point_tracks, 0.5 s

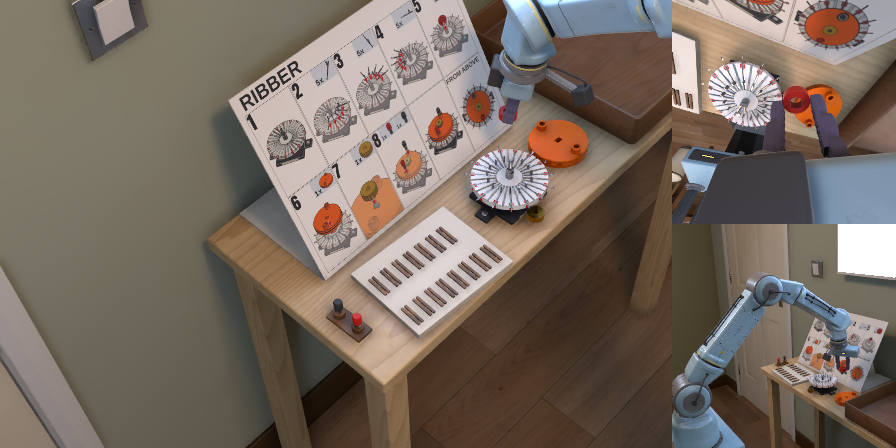R 257 -164 1439, -5 60 80, 25 -77 59, 27. Camera 1887, -8 -64 -77
0: (525.8, 52.1, 1.343)
1: (506.5, 123.4, 1.425)
2: (511.1, 101.3, 1.452)

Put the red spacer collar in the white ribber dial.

0: (522.3, 96.7, 1.294)
1: (498.4, 162.8, 1.383)
2: (515.7, 143.9, 1.403)
